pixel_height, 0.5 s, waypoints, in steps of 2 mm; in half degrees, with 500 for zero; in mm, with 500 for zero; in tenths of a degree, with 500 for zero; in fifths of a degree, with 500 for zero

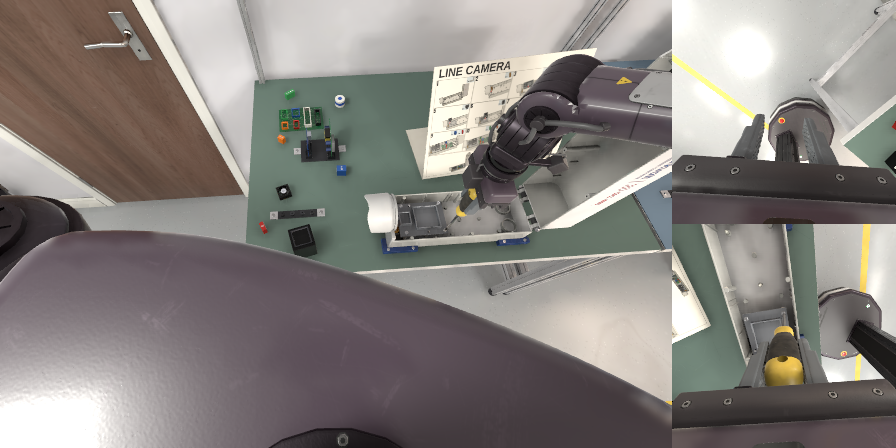R 284 546 294, 0 100 0, 1 0 -100, 31. L -486 544 175, 0 100 -1, 76 0 64, 44. Base. Head 20 66. Camera 1599, 0 91 41, 100 0 0

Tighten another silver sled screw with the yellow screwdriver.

R470201526500373500469 L086254527 B500500500
